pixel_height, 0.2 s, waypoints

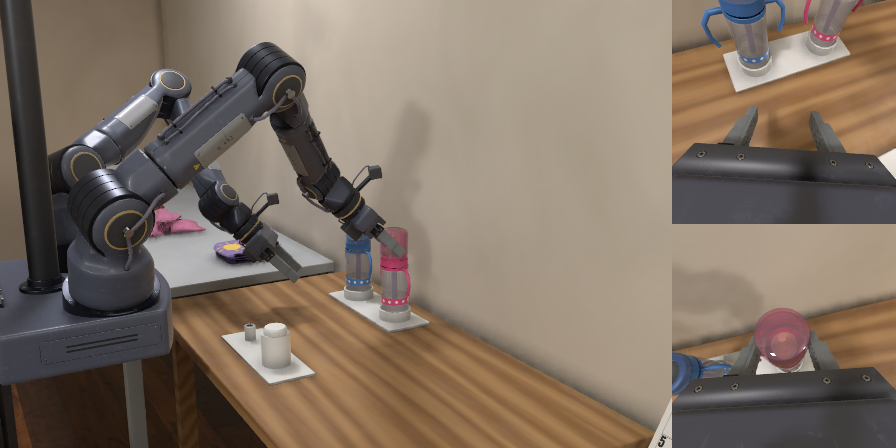R 111 432 1602, 68 71 21, 30 0 -95, 57. L -102 504 1681, 71 71 0, 0 0 -100, 66. Base. Camera 595, 0 23 97, 100 2 0

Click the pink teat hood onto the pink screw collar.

R392247162501500496489 L293270091 B500500500
